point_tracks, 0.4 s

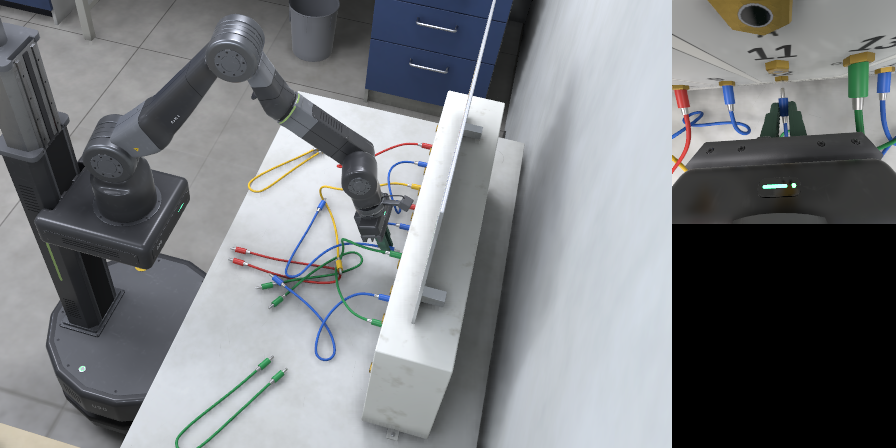R 118 51 1688, 30 69 66, -26 72 -64, 12. Base. Camera 2190, 6 -65 -76
0: (371.7, 208.8, 1.609)
1: (387.1, 239.7, 1.699)
2: (384.1, 250.0, 1.678)
base: (0.000, 0.000, 0.000)

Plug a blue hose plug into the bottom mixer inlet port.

0: (379.1, 210.5, 1.607)
1: (393.5, 243.5, 1.692)
2: (391.6, 249.9, 1.679)
